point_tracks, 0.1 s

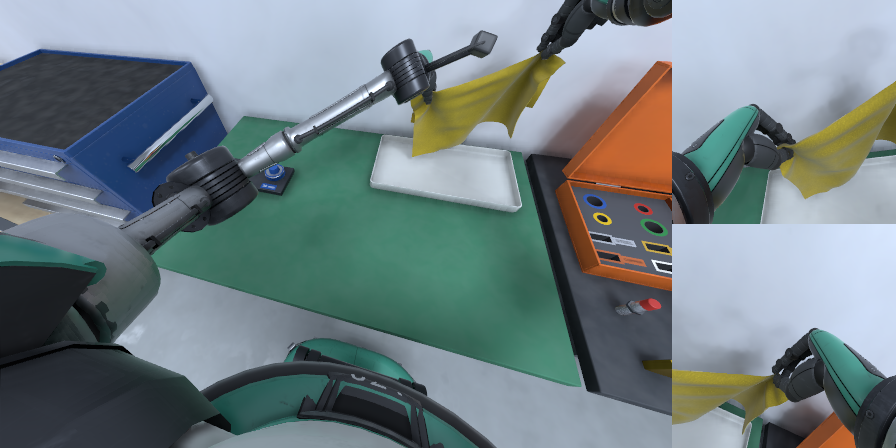R 386 -325 404, 15 9 98, 20 -98 6, 0, tips 15 32 123, 24 44 123, 6 41 122, -10 43 56, -22 42 51. L 210 -295 510, 50 16 85, 2 98 -19, 0, tips 14 -37 125, 25 -47 125, 6 -48 126, -10 -43 56, -22 -42 51. Base. Head 16 49. Camera 467, -4 -55 -83
0: (622.7, -39.8, 0.286)
1: (547.9, 48.0, 0.404)
2: (549.6, 37.6, 0.405)
3: (0.015, 0.032, 0.123)
4: (0.024, 0.044, 0.123)
5: (0.006, 0.041, 0.122)
6: (-0.010, 0.043, 0.056)
7: (-0.022, 0.042, 0.051)
10: (417.5, 50.7, 0.408)
11: (427.6, 97.5, 0.508)
12: (426.8, 89.9, 0.512)
13: (0.014, -0.037, 0.125)
14: (0.025, -0.047, 0.125)
15: (0.006, -0.048, 0.126)
16: (-0.010, -0.043, 0.056)
17: (-0.022, -0.042, 0.051)
base: (0.000, 0.000, 0.000)
head: (0.278, 0.848)

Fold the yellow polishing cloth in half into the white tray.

0: (607.0, -18.7, 0.312)
1: (540.9, 59.1, 0.429)
2: (542.5, 49.5, 0.431)
3: (0.018, 0.054, 0.114)
4: (0.018, 0.034, 0.118)
5: (0.004, 0.033, 0.117)
6: (-0.011, 0.043, 0.056)
7: (-0.021, 0.041, 0.051)
10: (421.5, 42.4, 0.412)
11: (424.9, 92.1, 0.518)
12: (424.8, 84.4, 0.521)
13: (0.019, -0.069, 0.110)
14: (0.018, -0.033, 0.118)
15: (0.004, -0.033, 0.116)
16: (-0.010, -0.044, 0.055)
17: (-0.021, -0.042, 0.051)
head: (0.276, 0.848)
